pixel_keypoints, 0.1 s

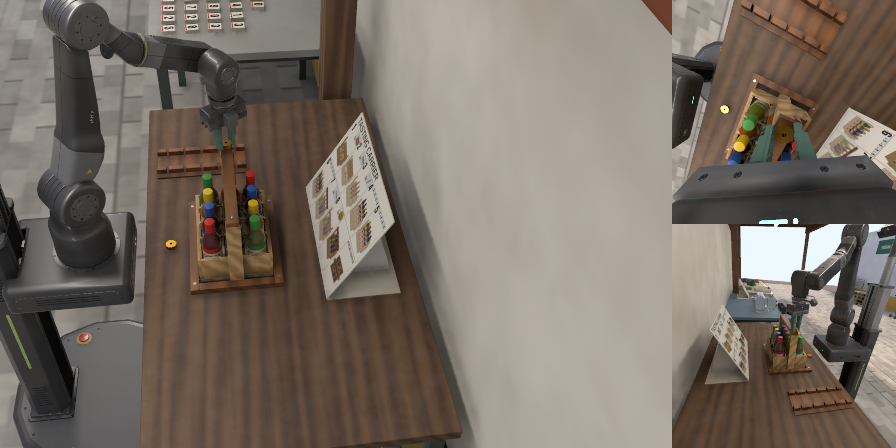R -285 -211 1960, -4 70 71, 77 -43 47, 26. Base. Camera 1500, 4 -70 -71

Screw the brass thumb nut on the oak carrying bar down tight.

R387321500386378505394377496 B500500500
